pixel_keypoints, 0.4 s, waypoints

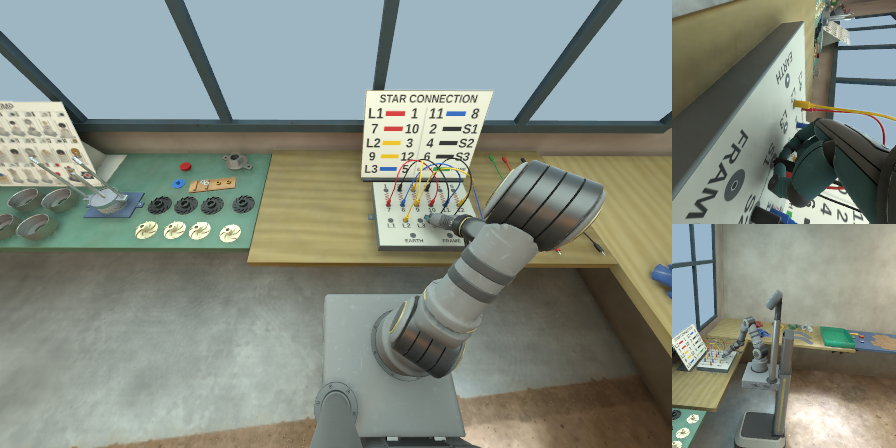R 332 -18 746, 26 -15 95, -92 -32 20, 2, tips 14 28 90, 15 47 93, 6 38 52. Base. Head 0 57. Camera 664, 0 -54 -84

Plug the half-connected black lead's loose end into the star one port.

R604500508599493508595491506t504520488i505480484m500499501 B500500500 E499500
